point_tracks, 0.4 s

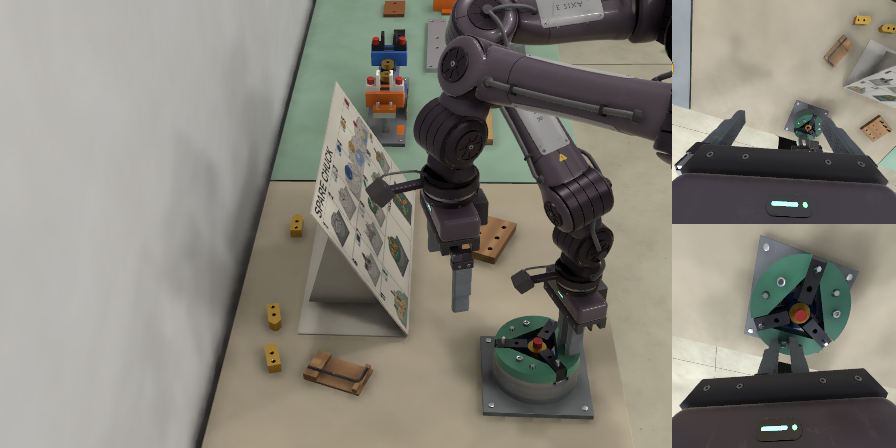R 363 184 1486, 5 79 61, -28 -58 77, 15. L 142 60 1214, 6 79 61, -16 -59 79, 110. Base. Camera 1161, -5 -79 -61
0: (575.5, 283.0, 1.413)
1: (573.1, 348.5, 1.473)
2: (562.6, 333.3, 1.500)
10: (448.3, 193.8, 1.141)
11: (434.2, 239.2, 1.266)
12: (460.4, 303.9, 1.163)
base: (0.000, 0.000, 0.000)

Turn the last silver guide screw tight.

0: (575.5, 282.8, 1.412)
1: (579.0, 343.6, 1.479)
2: (556.5, 337.7, 1.492)
10: (448.5, 194.2, 1.141)
11: (434.3, 239.7, 1.266)
12: (460.6, 304.3, 1.163)
